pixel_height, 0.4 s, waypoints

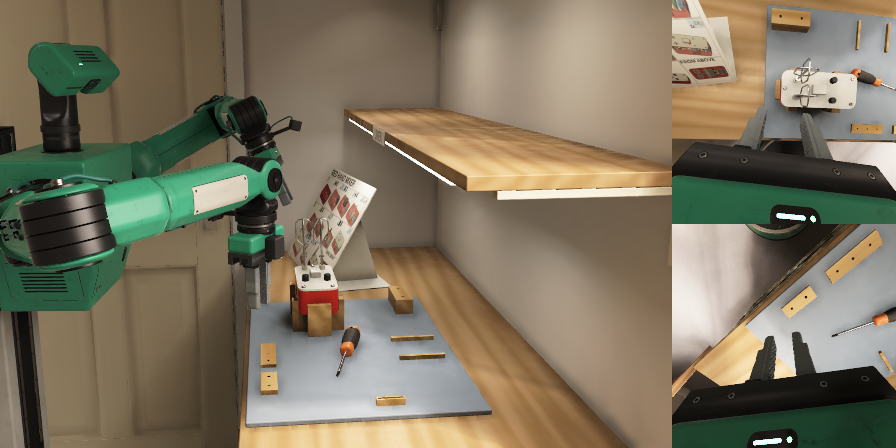R -135 393 1219, 0 100 1, 41 -1 91, 21. L -117 304 1696, 41 91 -2, -2 -1 -100, 43. Base. Camera 577, 0 21 98, 100 1 0

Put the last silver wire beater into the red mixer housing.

R258298184 L258201254503500540500 B500500500
